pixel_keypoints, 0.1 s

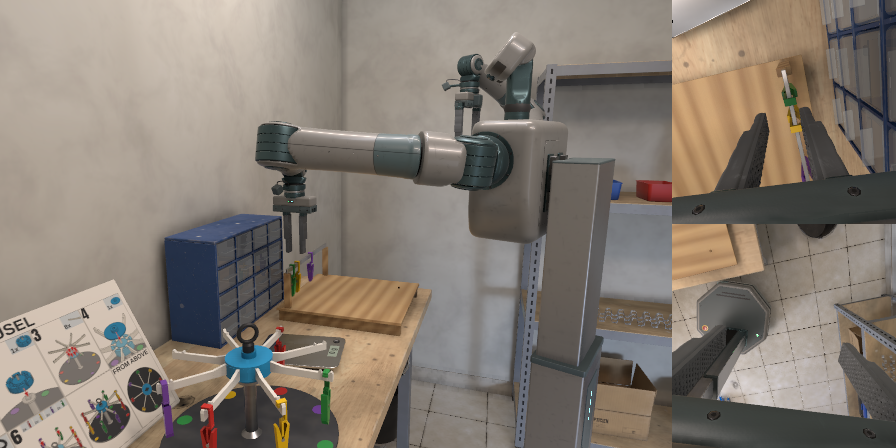R 468 -296 1621, 0 98 19, 63 -15 76, 128. L -125 78 1410, 1 98 19, -92 -6 38, 36. Base. Camera 571, 0 -98 -19

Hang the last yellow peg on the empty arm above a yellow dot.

R630324500 L459482523452536521468538524 B500500500
